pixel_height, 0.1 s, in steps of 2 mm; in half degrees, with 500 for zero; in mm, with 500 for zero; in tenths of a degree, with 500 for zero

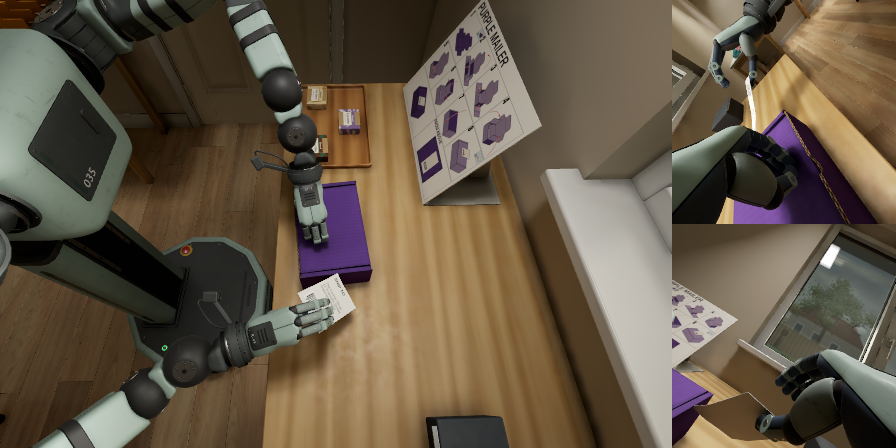R -35 551 139, 67 61 42, 67 -74 0, 35, tips 12 15 105, 17 63 105, 3 63 105, -11 64 102. L -58 614 324, -1 100 1, -25 -1 97, 5, tips 15 -41 97, 17 -53 103, 4 -63 103, -11 -68 102. Base. Camera 1476, 0 88 48, 100 0 0

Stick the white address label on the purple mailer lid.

R314307463500500500499t501500500i500500500m500500500r500500500 L310226429499500501539t498530507i501486502m499496502r500500500 B500500500
